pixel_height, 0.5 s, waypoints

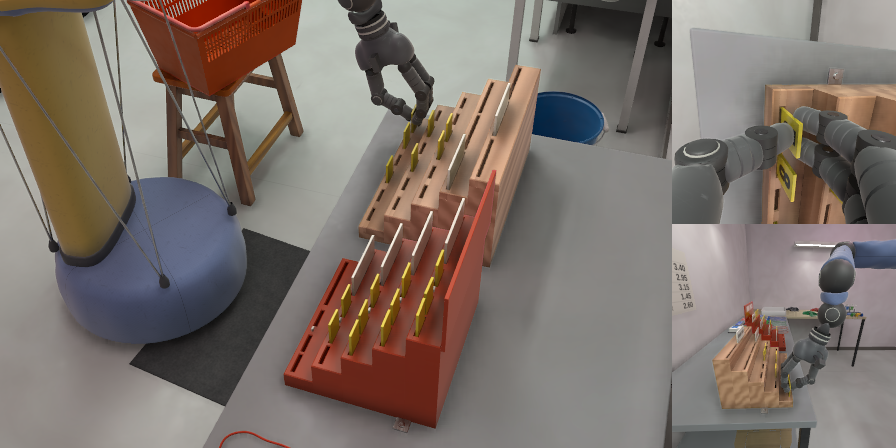R 98 992 1346, 35 93 -13, 87 -38 -33, 0, tips 0 -2 173, 15 17 180, -15 18 180. Base. Camera 1054, -3 69 72, 100 4 0

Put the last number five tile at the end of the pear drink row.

R396095117t500508496i500489496m500488496 B500500500
